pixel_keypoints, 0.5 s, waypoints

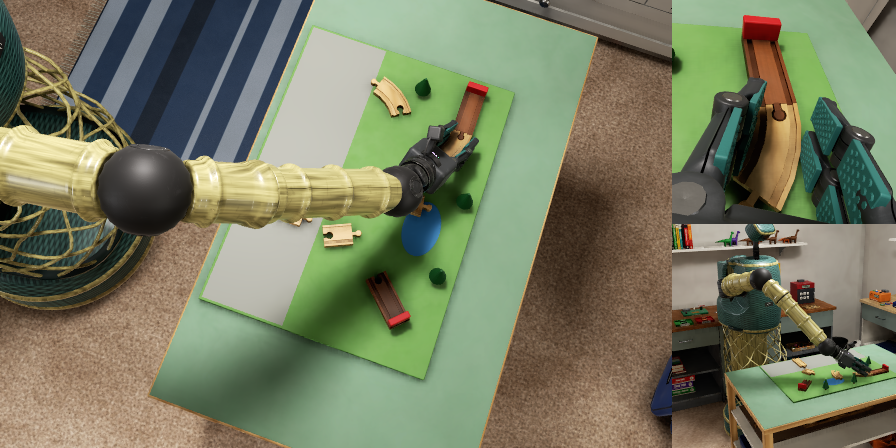R 227 -155 1486, 54 -43 72, 74 65 -16, 39. Camera 1409, 4 -29 -96

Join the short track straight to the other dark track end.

R590411495604356496634393495
